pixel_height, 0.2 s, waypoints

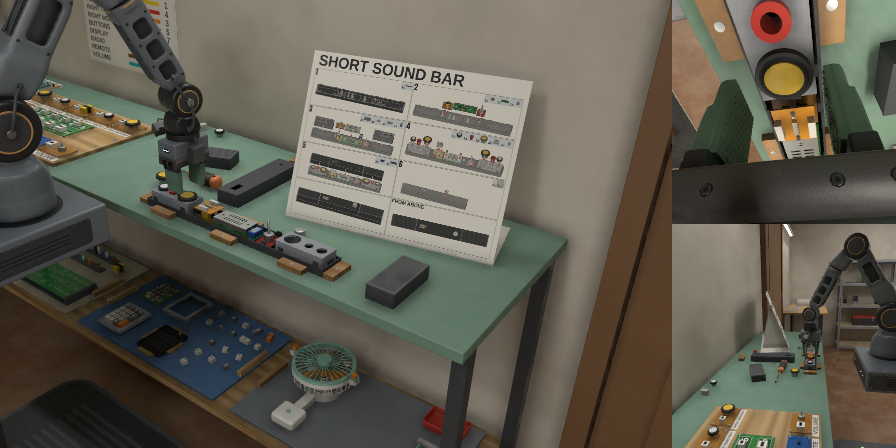R -301 622 1362, 0 100 -1, 59 1 81, 51. Base. Camera 695, 2 46 89, 100 -4 0

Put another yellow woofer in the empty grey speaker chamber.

R183177076500500500503
